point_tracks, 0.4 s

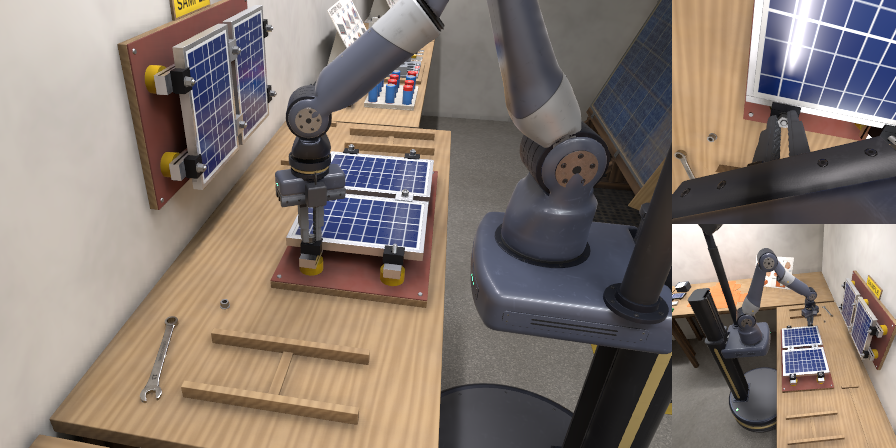R -44 16 953, -1 86 52, 95 -15 27, 12. Base. Camera 604, 1 -86 -52
0: (309.2, 171.1, 0.891)
1: (301.3, 233.6, 0.949)
2: (318.7, 230.9, 0.958)
base: (0.000, 0.000, 0.000)

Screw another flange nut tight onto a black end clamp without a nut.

0: (309.7, 171.3, 0.892)
1: (306.0, 230.6, 0.959)
2: (314.7, 234.3, 0.949)
